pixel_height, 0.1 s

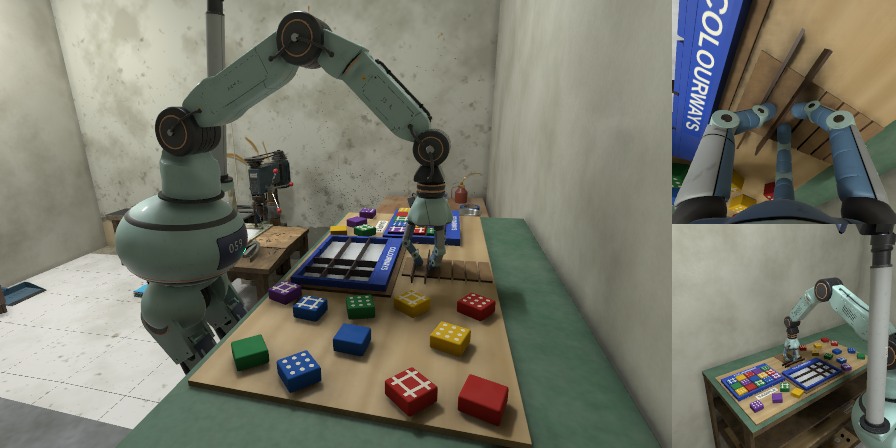R 193 336 793, -1 100 0, 96 1 -27, 21, tips 0 -19 146, 16 9 147, -16 10 147. Base. Camera 366, -1 29 96, 100 5 0

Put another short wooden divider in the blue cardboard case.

R427260029500500500499t500500500i500500500m499500500 B500500500
